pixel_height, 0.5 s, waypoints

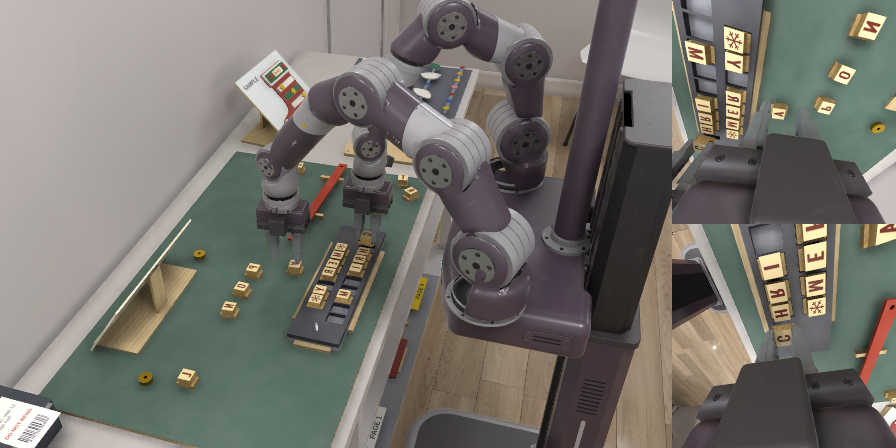R 44 922 1198, -1 100 -1, -95 -1 30, 23. L -121 905 1115, 1 100 0, -97 1 23, 39. Base. Camera 991, -1 60 80, 100 2 0

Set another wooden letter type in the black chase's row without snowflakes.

R366232069500500500496 L286251085501486501500 B500500500
